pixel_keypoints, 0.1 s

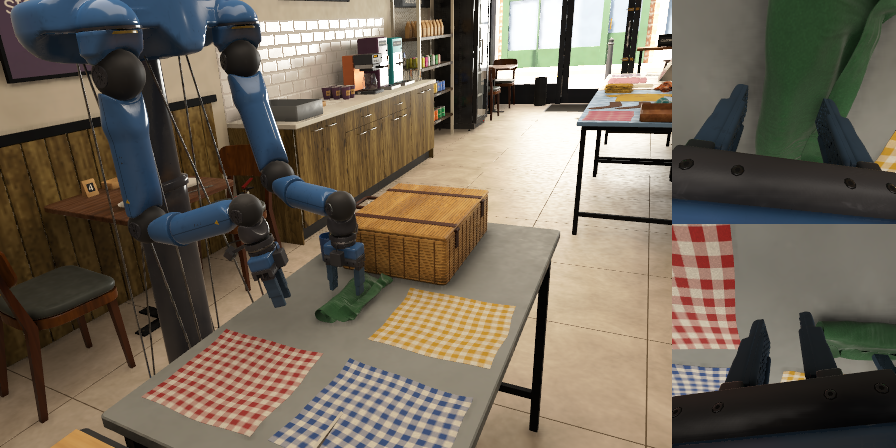R -128 171 1203, 32 90 28, 17 -35 92, 31. L 28 164 1346, 7 93 35, 87 11 -49, 67. Base. Camera 1451, -7 -94 -34

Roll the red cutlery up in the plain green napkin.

L506533503 B500500500
